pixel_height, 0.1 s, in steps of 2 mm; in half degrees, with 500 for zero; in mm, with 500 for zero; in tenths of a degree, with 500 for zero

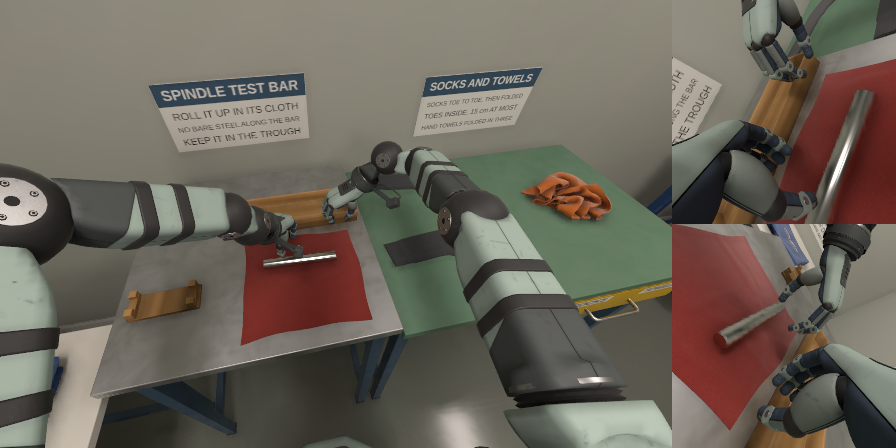R 9 534 508, -5 99 12, -98 -2 -22, 23, tips 13 21 105, 18 57 105, 3 57 105, -10 57 102. L -117 542 428, -2 100 3, -23 3 -97, 44, tips 13 -11 104, 18 -67 106, 4 -67 105, -10 -67 103. Base. Camera 1462, 0 74 67, 100 0 0

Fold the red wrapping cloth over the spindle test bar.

R339217464500500500501t500501499i500500500m500499500r500500500 L276239461503533502501t500500500i500500500r500500500 B500500500
